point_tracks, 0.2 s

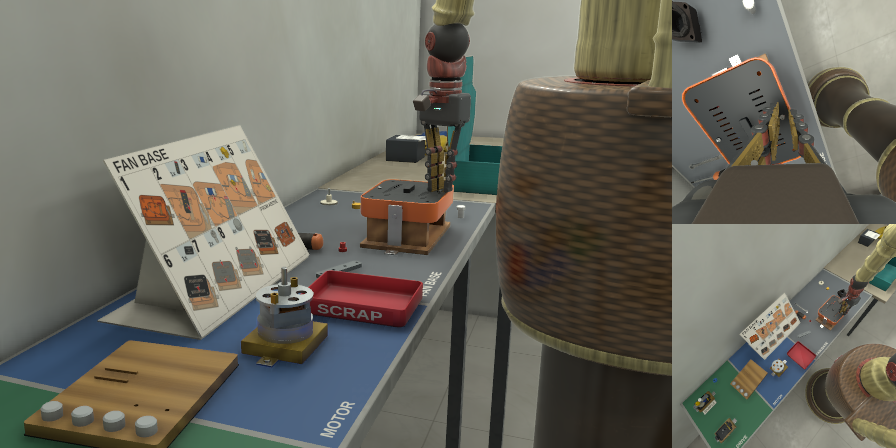R 216 -86 1386, 0 96 27, 77 17 -62, 16. Base. Camera 414, 0 -96 -27
0: (443.2, 121.7, 1.354)
1: (433.4, 179.5, 1.397)
2: (448.5, 181.8, 1.375)
base: (0.000, 0.000, 0.000)

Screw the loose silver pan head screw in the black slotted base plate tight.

0: (441.9, 121.5, 1.355)
1: (430.9, 180.0, 1.391)
2: (448.5, 180.8, 1.384)
